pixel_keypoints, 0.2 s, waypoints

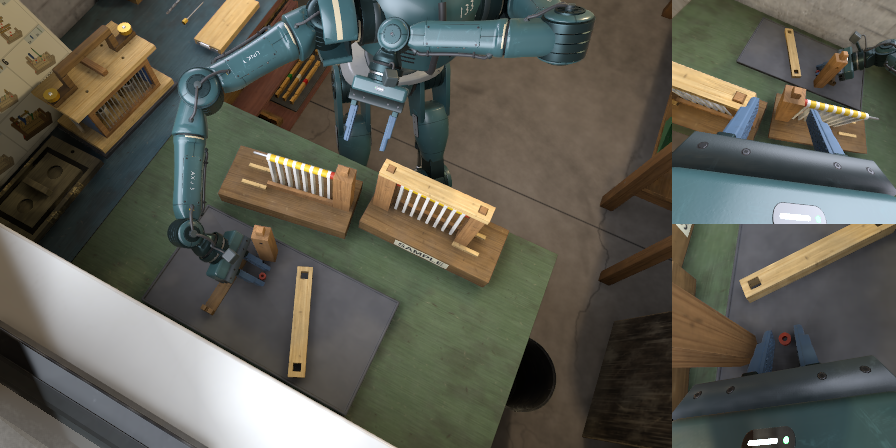R -176 120 1067, 67 48 56, -31 87 -38, 28. L 62 -177 948, -26 91 34, -95 -30 9, 68. Base. Camera 1907, 1 -38 -92

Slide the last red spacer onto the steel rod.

R384540500427568496423580506 L545287500509364500548382500 B500500500
